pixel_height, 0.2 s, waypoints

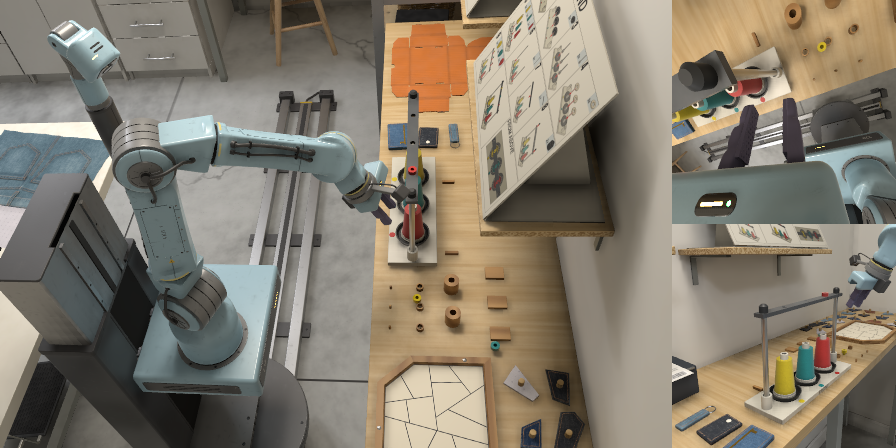R 5 971 814, 47 88 -4, -27 10 -96, 29. Base. Camera 1169, -8 77 64, 100 10 0

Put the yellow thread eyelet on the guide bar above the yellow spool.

R388242158499510503499 B500500500
